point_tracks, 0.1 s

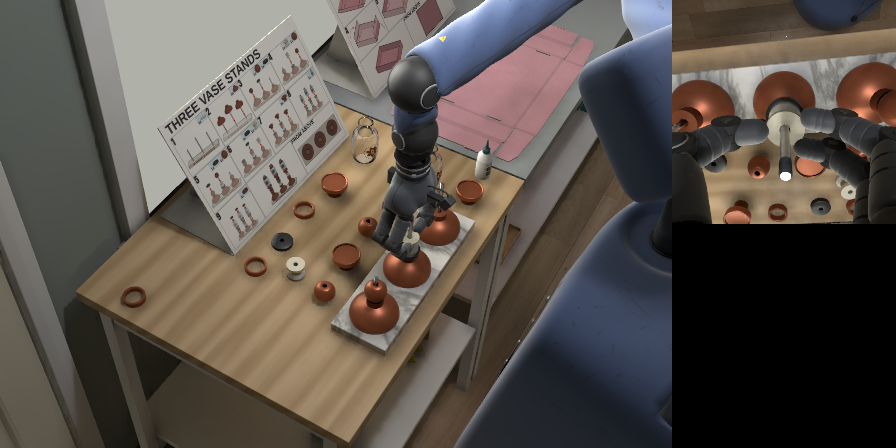R 135 29 1715, 2 69 73, -65 56 -51, 25, tips 0 -26 158, 15 24 160, -15 20 159. Base. Camera 1399, 1 -67 -74
0: (410.4, 192.6, 1.627)
1: (415.1, 231.5, 1.726)
2: (400.2, 245.4, 1.703)
3: (0.000, -0.026, 0.158)
4: (0.015, 0.024, 0.160)
5: (-0.015, 0.020, 0.159)
base: (0.000, 0.000, 0.000)

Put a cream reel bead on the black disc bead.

0: (410.5, 192.2, 1.627)
1: (412.9, 233.3, 1.723)
2: (402.7, 242.8, 1.707)
3: (0.000, -0.025, 0.158)
4: (0.015, 0.023, 0.160)
5: (-0.015, 0.019, 0.159)
